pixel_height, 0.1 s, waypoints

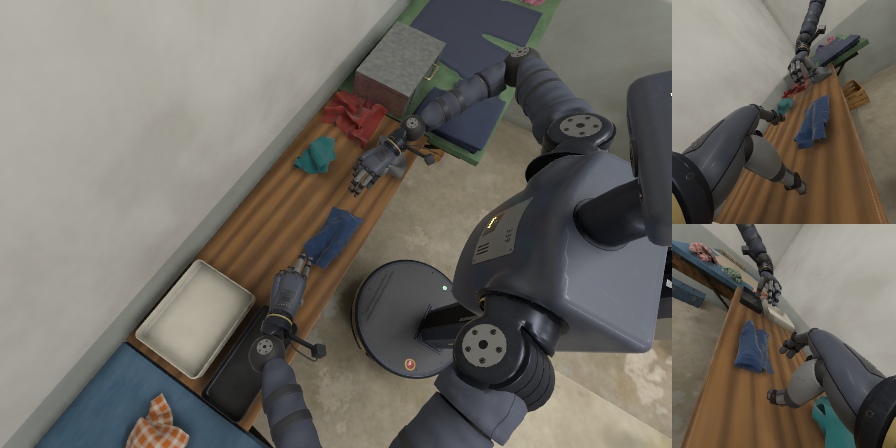R 132 795 444, -36 87 -33, -67 -49 -56, 60, tips 15 9 124, 24 84 125, 6 84 125, -10 41 66, -21 39 60. L -38 788 165, 11 87 49, -20 50 -84, 96, tips 15 12 123, 24 -104 125, 7 -106 125, -10 -39 70, -22 -39 62. Base. Camera 876, 6 92 38, 100 -7 0

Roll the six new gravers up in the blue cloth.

R361188080500500500494t500506500i500497500m500497500r500500499l501500500 L301277088500499500499t500495501i500501500m500502500r500499496l501500497 B500500500
